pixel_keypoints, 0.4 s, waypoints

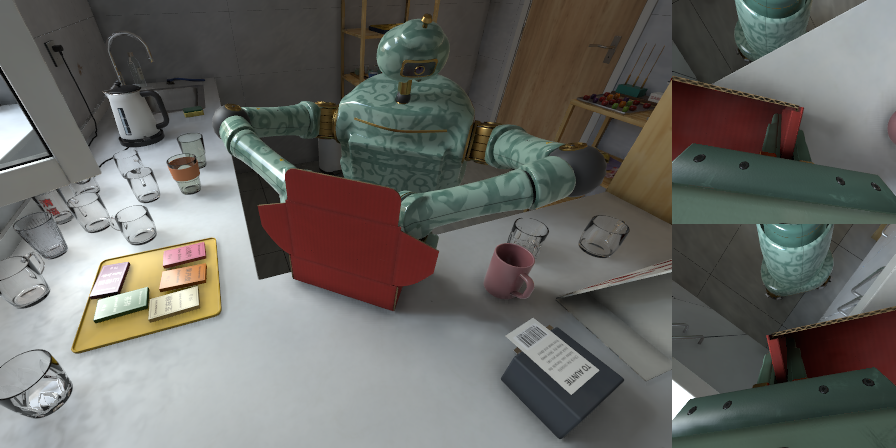R -47 33 825, 16 51 84, 92 23 -31, 9. L 168 92 751, 15 53 83, 93 22 -31, 9. Base. Camera 1369, -1 -79 -61

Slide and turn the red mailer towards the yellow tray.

R468482493476519491483522495 L571523492573561496565557492 B500500499
